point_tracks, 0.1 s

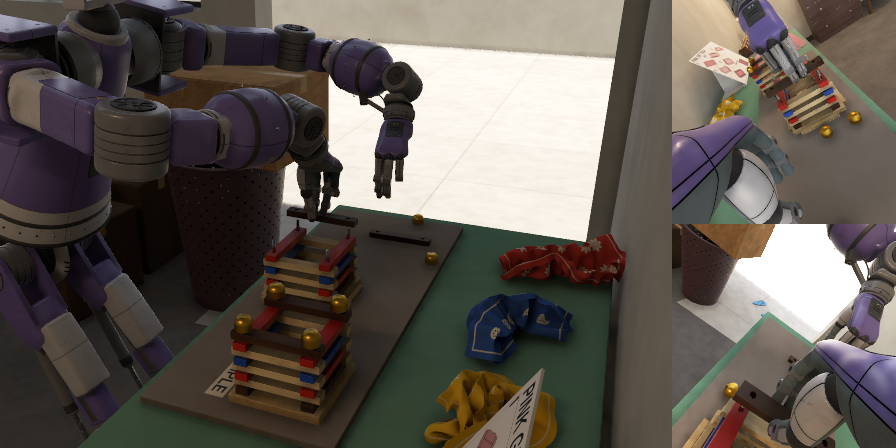R -37 -23 1274, 0 92 39, 37 -36 86, 15, tips 15 31 124, 24 60 125, 6 61 125, -10 43 56. L 100 -73 1432, -1 92 39, 20 -39 90, 28, tips 15 -25 124, 23 -68 126, 6 -68 125, -10 -40 66. Base. Camera 634, 1 -92 -39
0: (314.3, 146.3, 1.228)
1: (311.0, 213.4, 1.259)
2: (318.6, 206.8, 1.289)
3: (0.015, 0.031, 0.124)
4: (0.024, 0.060, 0.125)
5: (0.006, 0.061, 0.125)
6: (-0.010, 0.043, 0.056)
10: (386.4, 129.9, 1.384)
11: (385.7, 183.1, 1.454)
12: (382.6, 191.1, 1.410)
13: (0.015, -0.025, 0.124)
14: (0.023, -0.068, 0.126)
15: (0.006, -0.068, 0.125)
16: (-0.010, -0.040, 0.066)
base: (0.000, 0.000, 0.000)

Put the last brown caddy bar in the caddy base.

0: (314.4, 146.4, 1.227)
1: (312.8, 212.0, 1.265)
2: (317.2, 208.3, 1.282)
3: (0.017, 0.049, 0.117)
4: (0.022, 0.051, 0.122)
5: (0.005, 0.052, 0.121)
10: (395.0, 152.9, 1.426)
11: (395.6, 203.7, 1.494)
12: (389.5, 211.7, 1.452)
16: (-0.010, -0.040, 0.065)
